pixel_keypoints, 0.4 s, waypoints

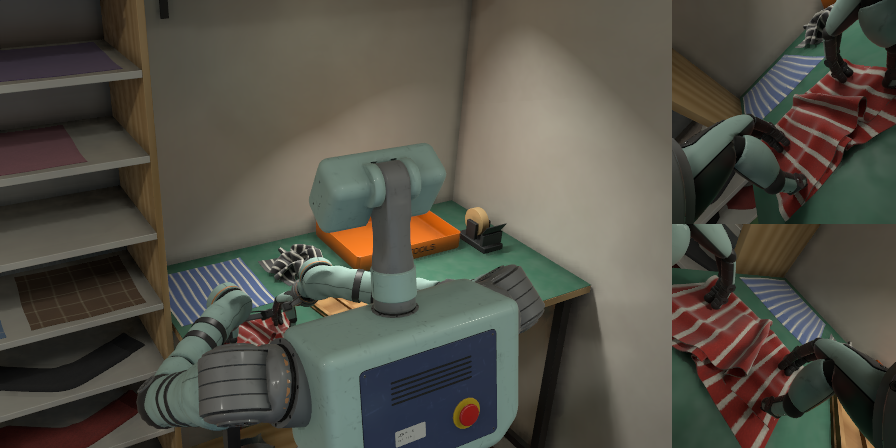R -121 240 1770, -10 90 41, -57 -40 72, 42, tips 12 12 104, 18 67 105, 4 67 105. L -238 272 1699, 5 87 49, 45 42 -79, 42, tips 12 -12 104, 18 -66 106, 3 -66 105. Base. Camera 1013, 2 -90 -44

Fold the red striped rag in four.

R452588501454664502442646499t500500500i500500500m500500500 L387615501t500500500i500500500m500500500 B500500500
